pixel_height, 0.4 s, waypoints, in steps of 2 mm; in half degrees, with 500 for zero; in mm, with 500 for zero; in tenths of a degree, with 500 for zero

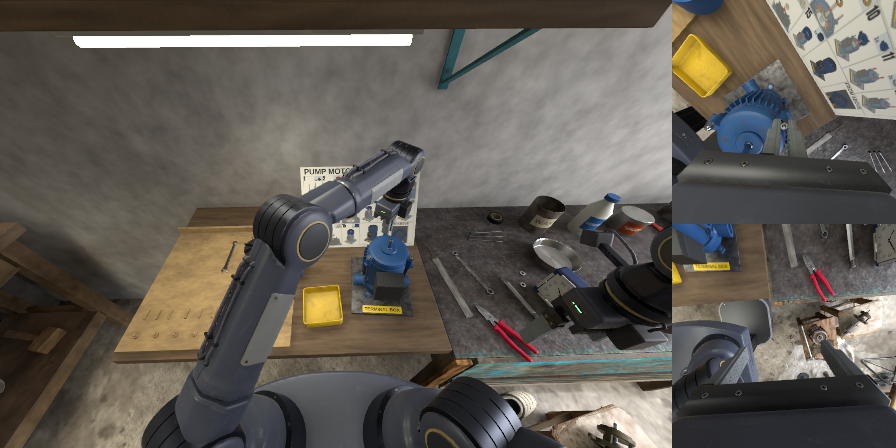R 373 404 133, 0 100 0, 100 0 3, 104. L 149 500 458, 0 100 0, 64 1 77, 9. Base. Camera 1575, 0 73 69, 100 0 0

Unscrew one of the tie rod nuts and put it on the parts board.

R561333586 L386227537501399500491 B500500500
